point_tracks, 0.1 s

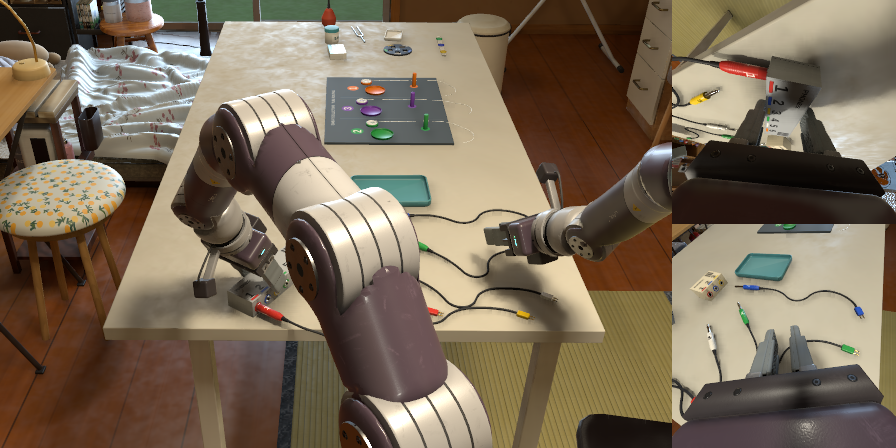R 265 15 1194, -38 2 92, 89 -25 37, 20. L -114 79 1147, 28 50 82, -83 -31 47, 50. Camera 1500, 0 -83 -56
0: (546.1, 231.4, 1.083)
1: (488.2, 235.6, 1.187)
2: (508.4, 229.3, 1.202)
10: (231.5, 236.6, 1.049)
11: (244.6, 266.2, 1.163)
12: (279.4, 281.7, 1.131)

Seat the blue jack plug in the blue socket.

0: (568.2, 222.4, 1.099)
1: (507.8, 225.3, 1.204)
2: (538.5, 218.0, 1.222)
10: (232.1, 238.1, 1.050)
11: (247.3, 268.5, 1.162)
12: (277.1, 282.0, 1.134)
